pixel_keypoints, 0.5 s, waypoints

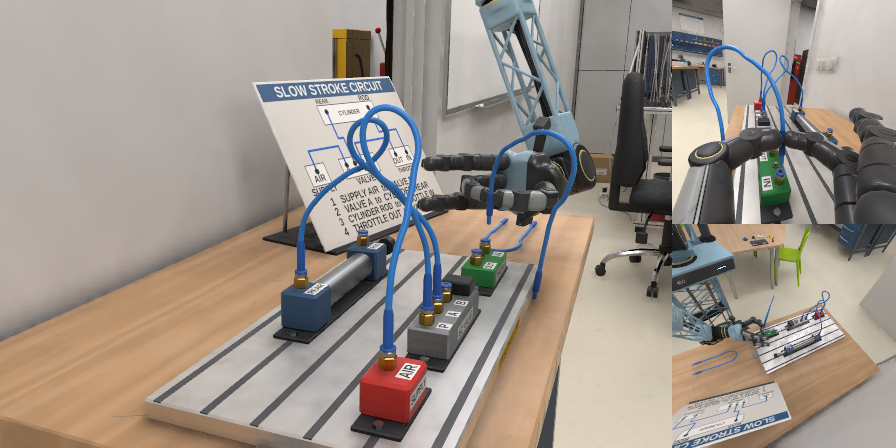R 213 -38 935, -62 18 -76, -78 -23 59, 0, tips 0 -14 159, 30 94 177, 0 9 161, -30 94 177. Base. Camera 319, 0 -97 -24

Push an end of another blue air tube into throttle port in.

R674441502643459504632456501t500508495i500500499m500488493r500501500 B482500500
